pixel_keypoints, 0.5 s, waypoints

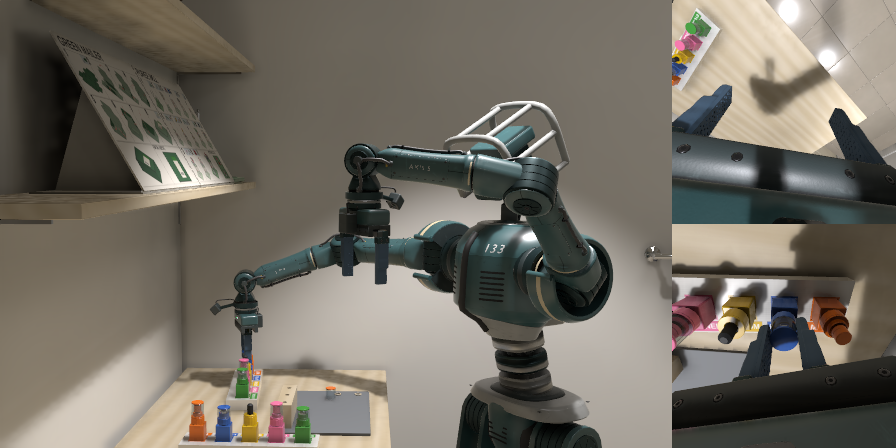R -252 368 2207, 1 100 9, -30 -8 95, 27. L 51 92 1445, 0 100 7, 48 7 -88, 110. Base. Camera 1485, 0 -100 -7

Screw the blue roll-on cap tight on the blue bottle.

R410631500405696504415691497 L527476500 B500500500
